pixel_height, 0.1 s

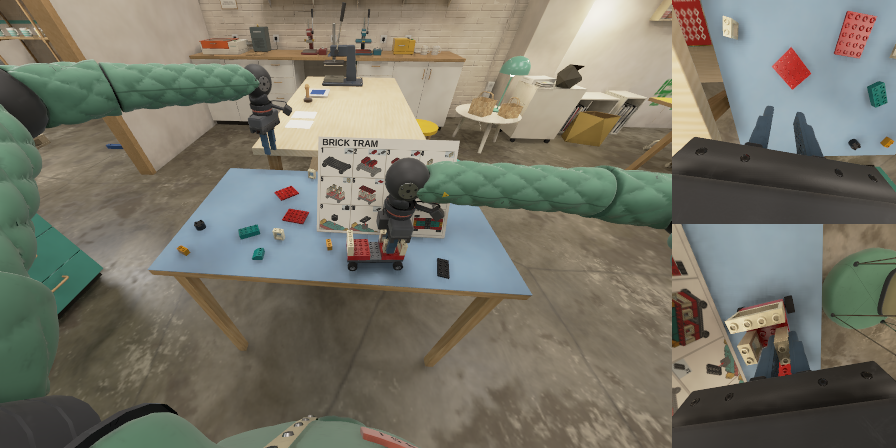R 145 461 398, 0 100 0, 2 0 -100, 14. L -237 362 774, 0 100 0, -33 0 -95, 29. Base. Head 6 43. Camera 544, 0 69 72, 100 0 0

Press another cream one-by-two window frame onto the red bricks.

R389245082500500500486 L269148182 B500500500
